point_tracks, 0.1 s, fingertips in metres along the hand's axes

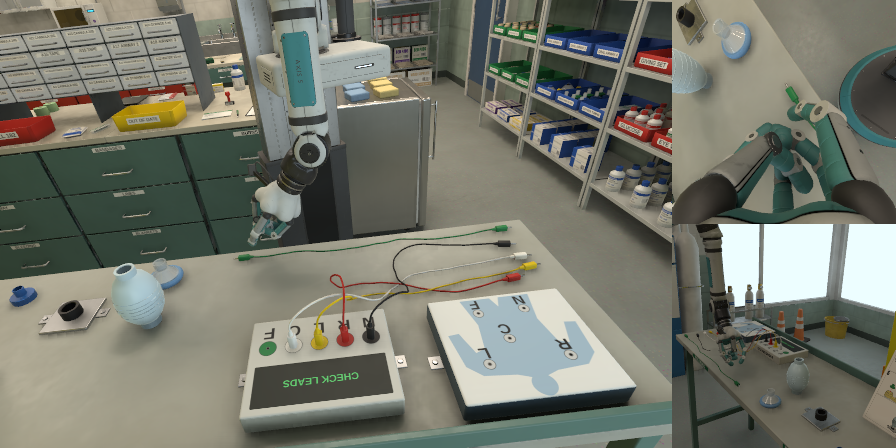R -180 28 844, -53 72 45, 85 43 31, 22, tips 0 32 91, 19 -6 146, -3 -10 125, 8 -13 107, -20 -6 147. Base. Camera 1381, -10 -83 -54
0: (280.9, 196.0, 0.791)
1: (248.4, 231.4, 0.838)
2: (265.2, 239.0, 0.851)
3 thumb: (0.000, 0.032, 0.091)
4 index: (0.019, -0.006, 0.146)
5 middle: (-0.003, -0.010, 0.125)
6 ring: (0.008, -0.013, 0.107)
7 little: (-0.020, -0.006, 0.147)
base: (0.000, 0.000, 0.000)

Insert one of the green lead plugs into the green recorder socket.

0: (286.0, 204.4, 0.824)
1: (247.1, 233.3, 0.861)
2: (264.4, 243.7, 0.879)
3 thumb: (0.000, 0.028, 0.100)
5 middle: (-0.011, -0.015, 0.113)
6 ring: (0.012, -0.017, 0.093)
